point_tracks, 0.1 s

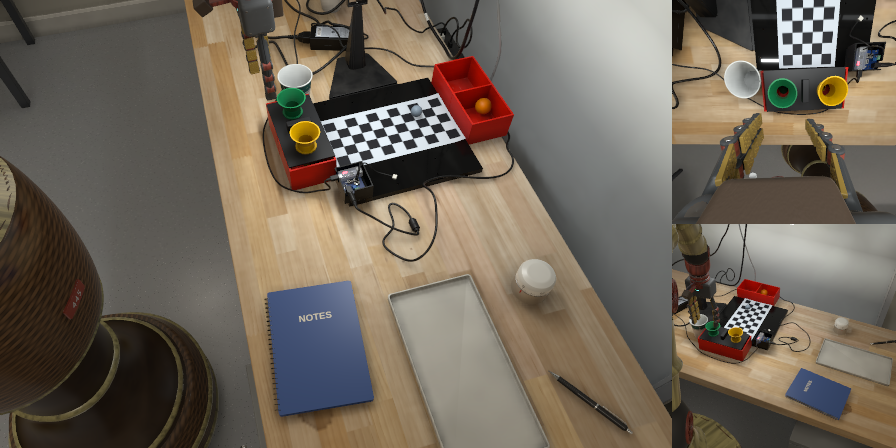R -134 -278 979, 2 55 84, 31 79 -53, 70. Base. Camera 836, -1 -55 -83
0: (254.5, 19.7, 0.878)
1: (258.4, 60.6, 1.002)
2: (269.7, 91.2, 0.955)
base: (0.000, 0.000, 0.000)

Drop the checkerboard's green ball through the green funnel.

0: (242.5, 19.0, 0.870)
1: (247.6, 60.5, 0.994)
2: (258.4, 91.3, 0.947)
